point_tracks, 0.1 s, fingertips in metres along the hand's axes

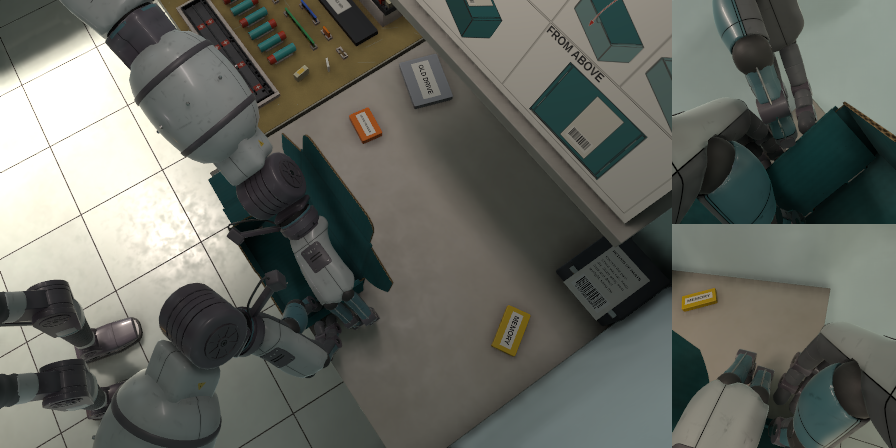R -26 150 849, 26 -28 92, 53 84 10, 15, tips 22 41 153, 30 77 154, 6 77 154. L 27 134 904, 42 47 78, -44 -65 62, 50, tips 21 -23 153, 30 -93 154, 6 -93 154. Base. Camera 934, -6 -33 -94
0: (294.2, 352.4, 0.738)
1: (313.2, 306.2, 0.848)
2: (324.7, 324.0, 0.851)
3 thumb: (0.022, 0.041, 0.153)
4 index: (0.030, 0.077, 0.154)
5 middle: (0.006, 0.077, 0.154)
10: (319.9, 272.9, 0.811)
11: (341.4, 285.5, 0.926)
12: (359.7, 315.3, 0.883)
13 thumb: (0.021, -0.023, 0.153)
14 index: (0.030, -0.093, 0.154)
15 middle: (0.006, -0.093, 0.154)
base: (0.000, 0.000, 0.000)

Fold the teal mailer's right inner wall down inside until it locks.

0: (295.0, 353.3, 0.739)
1: (313.7, 306.6, 0.848)
2: (325.6, 325.0, 0.852)
3 thumb: (0.022, 0.040, 0.153)
4 index: (0.030, 0.076, 0.154)
10: (324.9, 280.5, 0.811)
11: (341.1, 285.7, 0.932)
12: (362.8, 319.8, 0.889)
13 thumb: (0.024, -0.015, 0.154)
15 middle: (0.005, -0.093, 0.155)
